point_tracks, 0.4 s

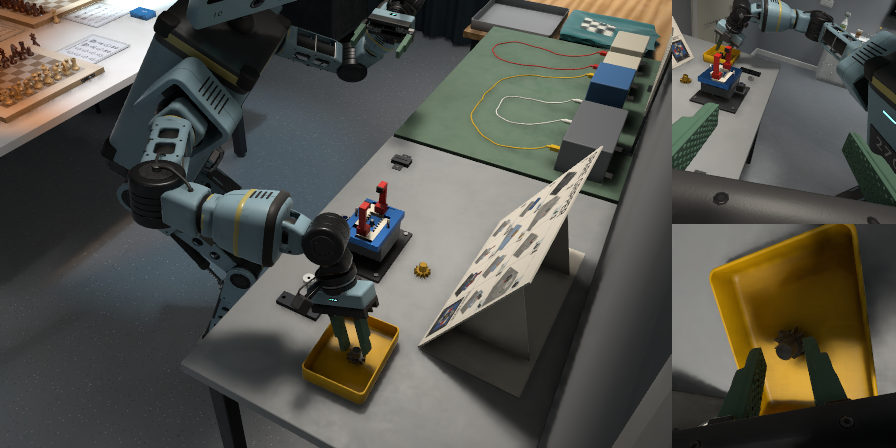R 33 212 1018, 23 90 36, -82 -2 57, 34. L 100 -439 1428, -44 73 -52, -90 -32 30, 110. Base. Camera 870, 0 -75 -66
0: (338.2, 284.4, 0.975)
1: (367.0, 345.4, 1.002)
2: (341.3, 341.3, 1.033)
10: (394.0, 19.0, 1.490)
11: (351.6, 39.8, 1.447)
12: (399.9, 51.7, 1.408)
base: (0.000, 0.000, 0.000)

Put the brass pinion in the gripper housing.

0: (349.7, 260.1, 0.969)
1: (379.8, 321.4, 0.998)
2: (351.9, 318.1, 1.029)
10: (393.9, 19.0, 1.490)
11: (351.6, 39.8, 1.447)
12: (399.9, 51.7, 1.408)
